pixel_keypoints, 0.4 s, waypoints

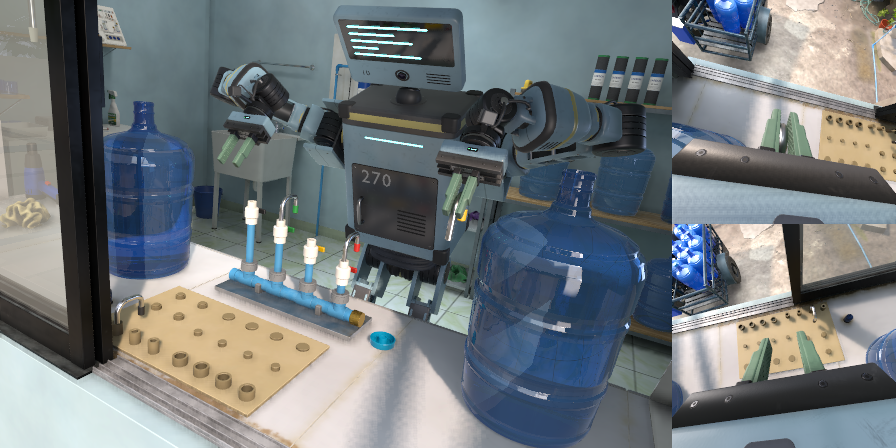R -246 -150 1103, -41 84 -35, -86 -23 45, 36. L 197 -26 792, -41 84 -35, -87 -24 44, 11. Base. Camera 608, 10 -95 -29

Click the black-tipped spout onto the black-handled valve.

R377410483359475482342468482 L638391500610474497622478503 B500500500
